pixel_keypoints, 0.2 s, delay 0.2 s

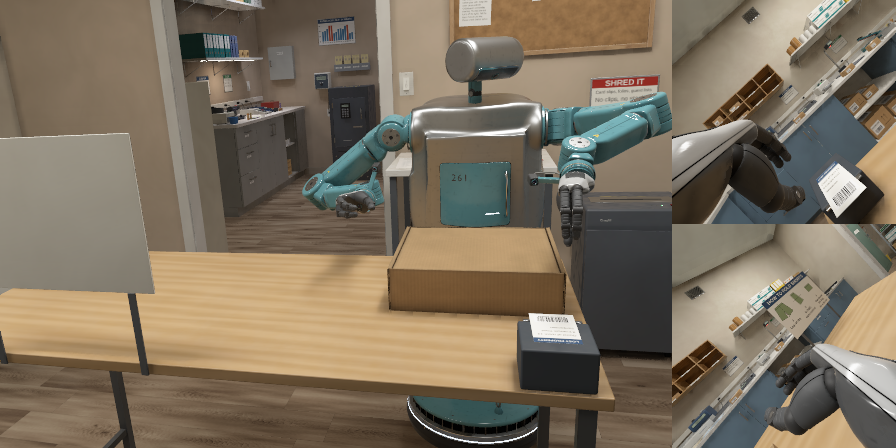R 63 -38 1368, 34 23 -91, -94 15 -31, 30, tips 15 24 124, 21 69 126, 4 69 125. L 426 21 1031, -12 96 -23, 32 26 91, 38, tips 15 -20 124, 21 -73 125, 4 -74 125. Base. Camera 536, -7 -96 -27

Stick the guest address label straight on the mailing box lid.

R507461500533473499516478501t500500500i500499500m500499500 L717471512716567502719557509t500497500i500503500m500503500 B500500500
